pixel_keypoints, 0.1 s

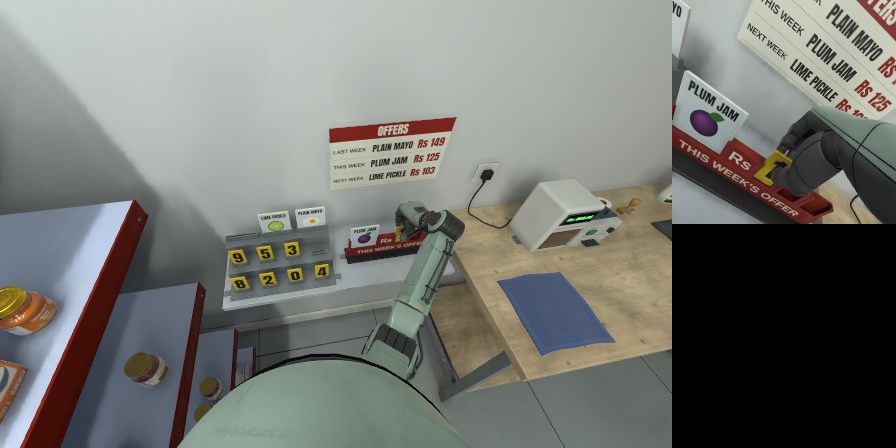R 235 15 953, -3 49 87, -17 -86 47, 20, tips 19 36 148, 28 74 150, 5 75 150, -16 70 145. Base. Head -6 49. Camera 852, 0 -66 -75

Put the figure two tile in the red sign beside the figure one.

R575478500567510503564500497t500501500i500501500m500501500r500505500 B500500500
